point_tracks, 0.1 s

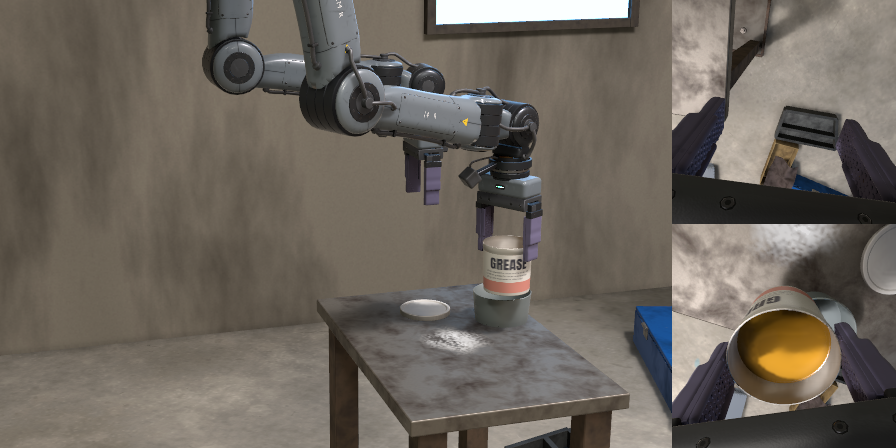R 284 39 1854, 1 96 26, -71 -18 68, 81. L 165 -61 2144, 1 96 27, -26 -26 93, 94. Camera 678, -1 -96 -27
0: (508.7, 175.9, 1.822)
1: (531.7, 252.6, 1.820)
2: (481.9, 240.8, 1.888)
10: (421.8, 129.3, 2.112)
11: (411.4, 184.4, 2.197)
12: (431.3, 198.1, 2.091)

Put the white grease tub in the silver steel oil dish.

0: (505.7, 172.5, 1.860)
1: (525.5, 247.0, 1.861)
2: (482.2, 236.8, 1.922)
10: (421.8, 129.3, 2.112)
11: (411.4, 184.5, 2.197)
12: (431.4, 198.1, 2.090)
